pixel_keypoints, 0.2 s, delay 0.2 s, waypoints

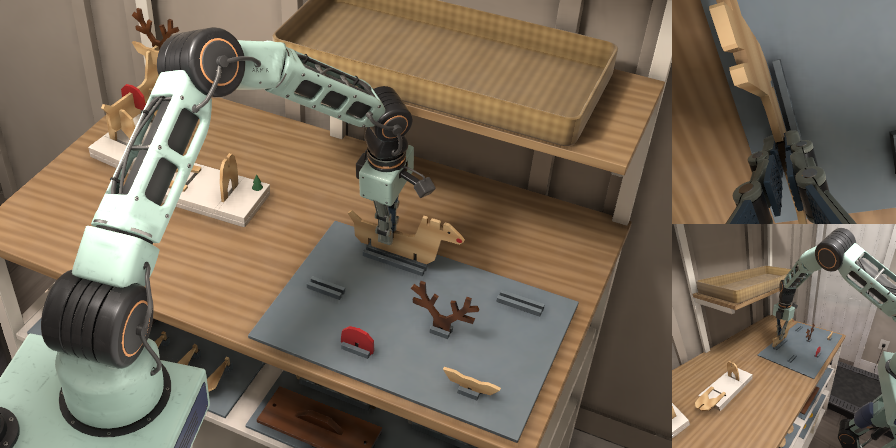R 92 13 1766, 5 67 74, -44 68 -58, 5. Base. Camera 2085, 0 -75 -67

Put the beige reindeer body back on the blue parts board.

R550447503552511502548522504 B499500500
